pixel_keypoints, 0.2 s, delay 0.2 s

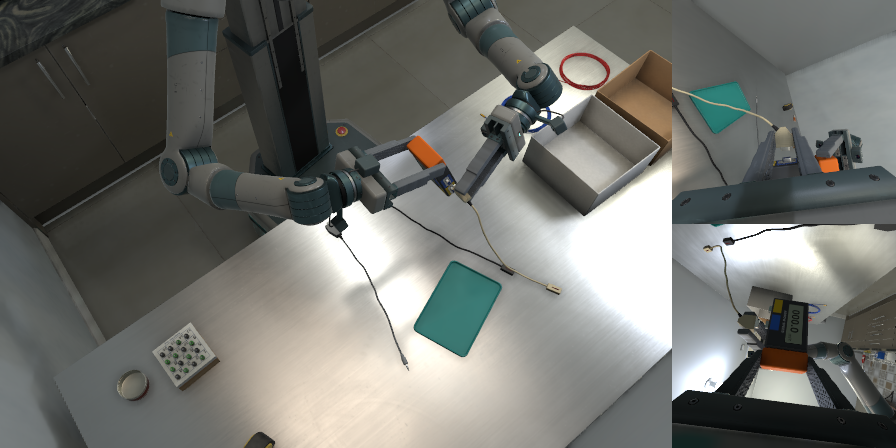R 171 -131 1106, 84 -35 41, -53 -67 52, 77. L 253 -64 1121, -58 81 -4, -40 -33 -85, 30. Camera 1186, -6 -47 -88

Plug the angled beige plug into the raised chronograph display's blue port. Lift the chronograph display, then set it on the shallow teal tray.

R536427499600419501573378497 L661377501624444504628455497
